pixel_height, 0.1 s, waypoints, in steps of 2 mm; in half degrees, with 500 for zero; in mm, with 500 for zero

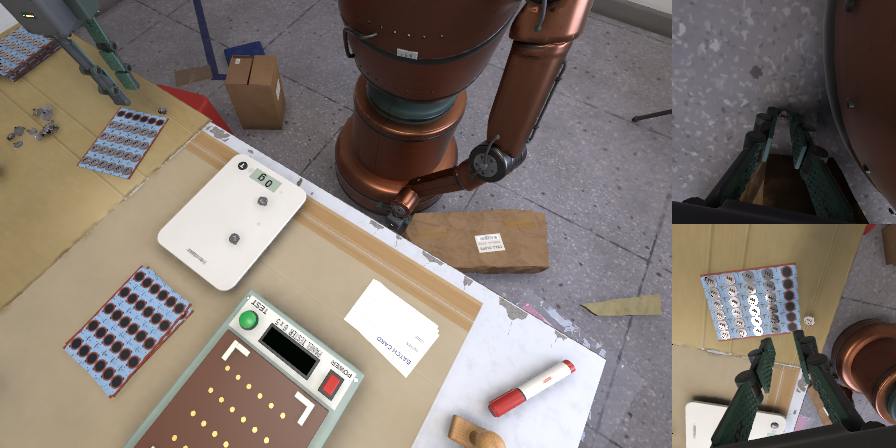R -385 397 451, 0 100 0, 14 0 99, 28. L 215 1224 531, -2 100 5, 63 -2 78, 20. Camera 1247, -2 91 42, 100 2 0

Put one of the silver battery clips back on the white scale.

R120085425500500499500 L391228013501501500497
